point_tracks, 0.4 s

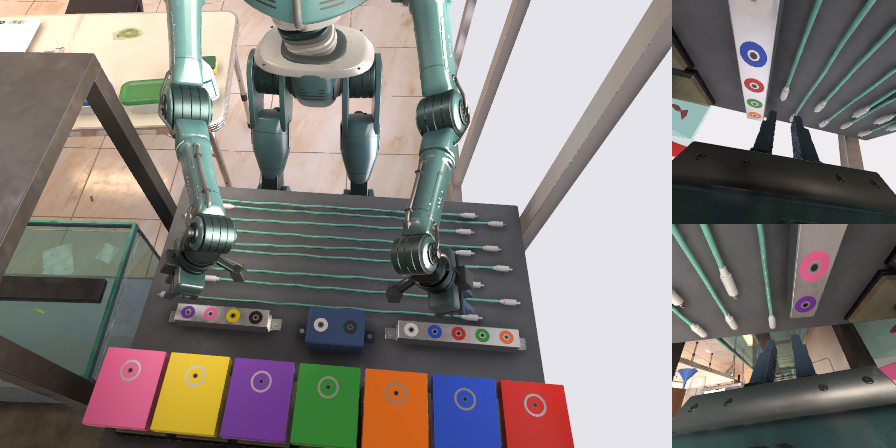R -318 122 878, -56 50 66, 12 83 -54, 22. L 246 147 858, 59 47 66, 5 -84 54, 22. Base. Camera 881, -1 -53 -85
0: (192.6, 258.0, 0.799)
1: (171.4, 276.3, 0.889)
2: (169.7, 296.2, 0.867)
10: (437.5, 275.9, 0.779)
11: (464.1, 290.5, 0.870)
12: (466.3, 311.1, 0.847)
base: (0.000, 0.000, 0.000)

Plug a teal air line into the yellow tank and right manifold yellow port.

0: (193.0, 258.2, 0.801)
1: (172.7, 274.5, 0.893)
2: (169.7, 294.3, 0.870)
10: (437.6, 275.8, 0.779)
11: (464.1, 290.4, 0.870)
12: (466.3, 311.0, 0.847)
